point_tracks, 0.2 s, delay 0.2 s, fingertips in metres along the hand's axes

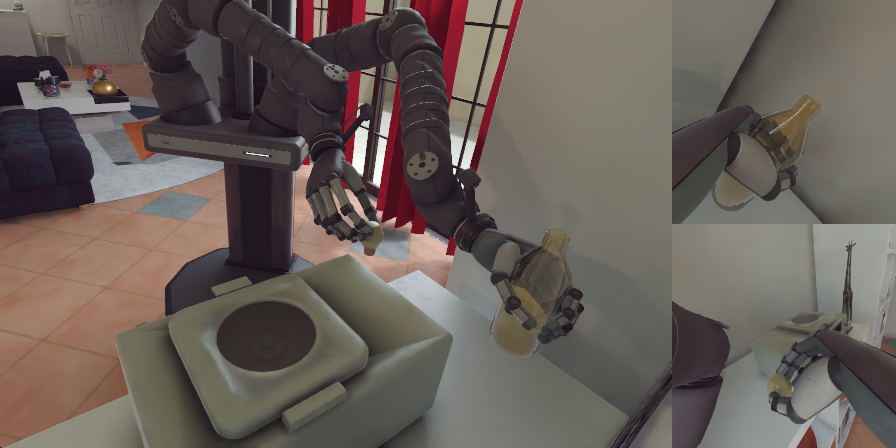R 55 2 628, 57 82 -6, -45 26 -85, 27, tips 15 26 139, 20 67 140, 4 69 141, -12 62 136, -27 65 121. L 242 117 462, -16 69 -70, -99 -14 8, 10, tips 15 -30 136, 21 -55 137, 4 -55 137, -12 -57 136, -28 -74 121. Camera 447, 8 -87 -48
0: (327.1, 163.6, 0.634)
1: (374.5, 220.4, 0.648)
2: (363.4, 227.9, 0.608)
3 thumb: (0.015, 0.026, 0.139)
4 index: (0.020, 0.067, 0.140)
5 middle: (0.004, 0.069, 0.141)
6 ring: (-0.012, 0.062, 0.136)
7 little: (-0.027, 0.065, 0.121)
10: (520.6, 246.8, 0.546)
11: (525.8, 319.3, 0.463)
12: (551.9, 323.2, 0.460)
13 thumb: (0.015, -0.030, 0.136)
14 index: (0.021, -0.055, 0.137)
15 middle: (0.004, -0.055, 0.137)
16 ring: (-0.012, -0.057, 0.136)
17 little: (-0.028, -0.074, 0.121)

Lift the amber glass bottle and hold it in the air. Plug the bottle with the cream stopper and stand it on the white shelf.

0: (314.3, 96.5, 0.601)
1: (364.4, 157.1, 0.611)
2: (355.1, 161.4, 0.585)
3 thumb: (0.018, 0.057, 0.128)
4 index: (0.019, 0.046, 0.133)
5 middle: (0.004, 0.056, 0.136)
10: (487.0, 224.7, 0.588)
11: (468.0, 280.3, 0.509)
12: (483.9, 284.8, 0.503)
13 thumb: (0.018, -0.051, 0.130)
14 index: (0.020, -0.045, 0.134)
15 middle: (0.004, -0.053, 0.137)
17 little: (-0.027, -0.069, 0.121)
